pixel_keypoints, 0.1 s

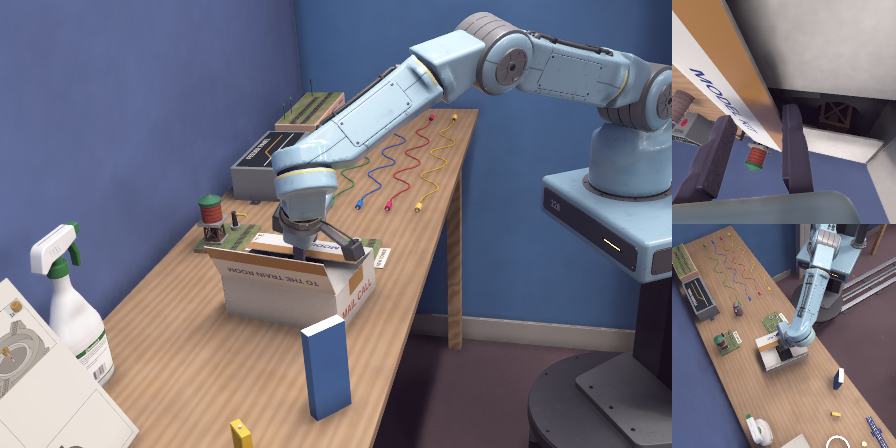R -55 49 1184, -6 62 78, -36 71 -60, 40. Base. Camera 642, -8 -90 -44

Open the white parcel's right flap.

R466453498471513493460543502 B500500500
